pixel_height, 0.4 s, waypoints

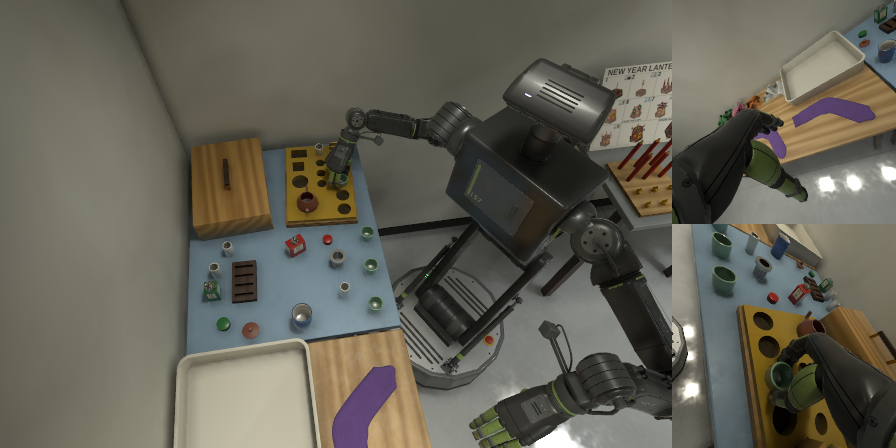R 18 1185 958, 0 100 0, -57 0 -82, 40, tips 15 18 124, 24 74 125, 6 73 125, -10 43 56, -22 42 51. L 318 892 141, 1 100 0, 94 -1 35, 96, tips 15 12 123, 21 -106 124, 4 -106 125, -13 -107 122, -28 -104 102. Base. Camera 1236, 0 84 54, 100 0 0

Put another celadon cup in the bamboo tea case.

R341176066500500500531t500485500i500517500m500517500r500499504l500499504 L502415344 B500500500
